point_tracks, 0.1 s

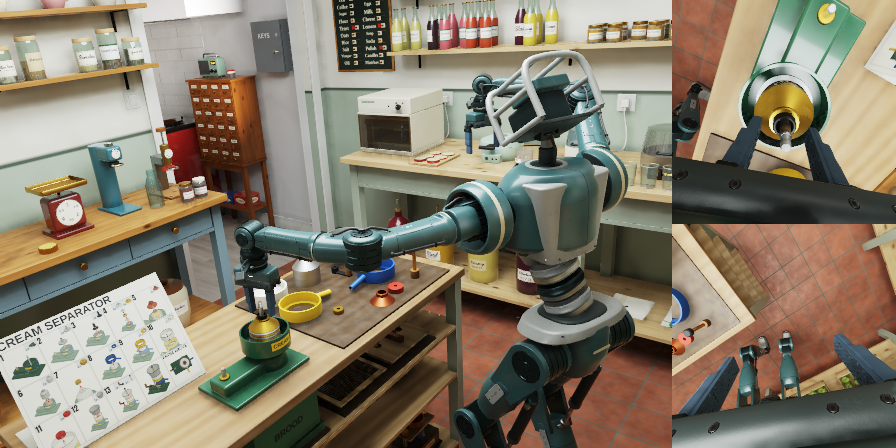R 497 -261 1924, 10 93 35, 87 -25 43, 110. L -191 220 1471, 9 93 35, -88 -9 47, 50. Base. Camera 870, -10 -93 -35
0: (481.9, 110.1, 1.883)
1: (467.4, 149.4, 1.897)
2: (496.5, 142.1, 1.952)
10: (254.4, 266.3, 1.428)
11: (250.0, 306.1, 1.487)
12: (272.2, 310.6, 1.454)
base: (0.000, 0.000, 0.000)

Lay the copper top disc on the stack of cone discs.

0: (482.0, 110.1, 1.883)
1: (467.4, 149.4, 1.897)
2: (496.6, 142.1, 1.952)
10: (266.0, 258.4, 1.448)
11: (261.2, 298.0, 1.507)
12: (283.4, 302.2, 1.474)
